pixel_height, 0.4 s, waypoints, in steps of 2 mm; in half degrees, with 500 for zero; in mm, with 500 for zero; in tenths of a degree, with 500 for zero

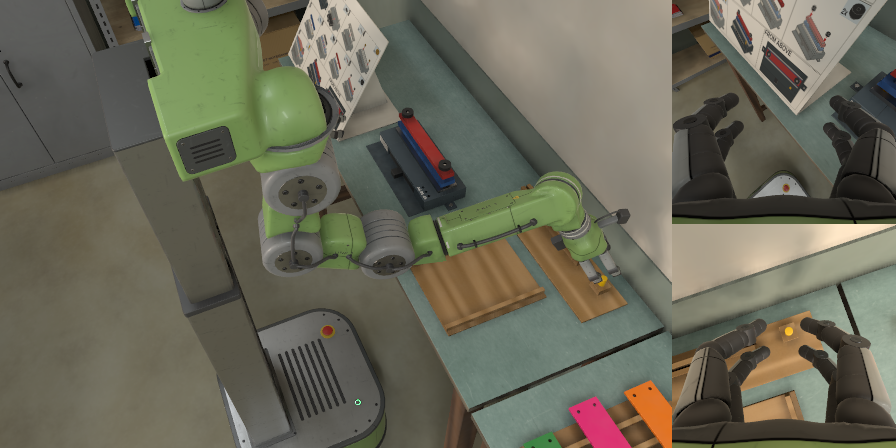R 448 1050 708, 53 85 4, 7 1 -100, 37, tips 18 -27 146, 18 26 147, -18 26 147, -18 -26 146. L -126 1043 1158, 25 61 75, 95 0 -32, 101, tips 18 59 146, 18 -58 147, -18 -58 146, -18 59 147. Base. Camera 1999, -6 78 62, 100 8 0

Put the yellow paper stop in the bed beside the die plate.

R603263473499496498500t500500500i500500500m500501500r500500500 L318121478500500500501t500500500i500500500r500500500 B500500500
